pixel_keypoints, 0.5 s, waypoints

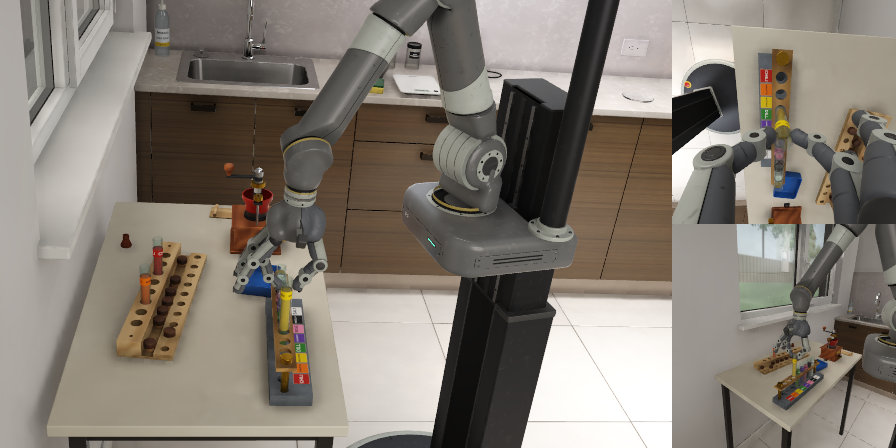R -95 110 1626, -15 88 44, -98 -9 -15, 17, tips 0 -22 175, 30 95 176, 0 18 177, -30 95 176. Base. Camera 1059, 9 -89 -45

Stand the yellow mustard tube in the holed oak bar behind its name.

R458532513455611511444610513t500511496i500500500m500485494r500500500 B500500500
